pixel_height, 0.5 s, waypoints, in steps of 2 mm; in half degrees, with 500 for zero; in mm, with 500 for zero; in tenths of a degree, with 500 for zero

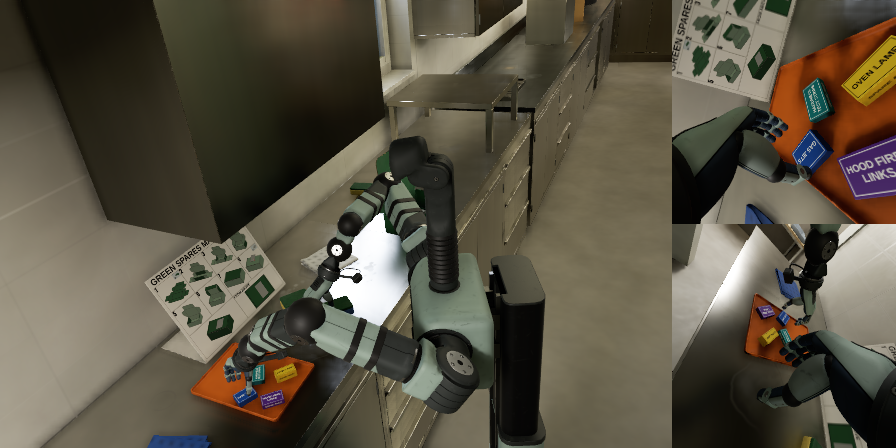R -174 943 1190, 0 100 0, -85 -1 -52, 55, tips 12 6 105, 17 73 105, 3 73 105, -11 73 102. L -394 1025 1047, -16 98 -12, 57 -1 -82, 58, tips 12 -4 105, 18 -75 105, 3 -75 105, -11 -75 102. Base. Camera 1975, -7 48 87, 99 14 0

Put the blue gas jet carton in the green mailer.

R320315516500500500501t500500500i500500500m500500500r500500500 L245394457500500500501t500500500i500500500m500500500r500500500 B500500500
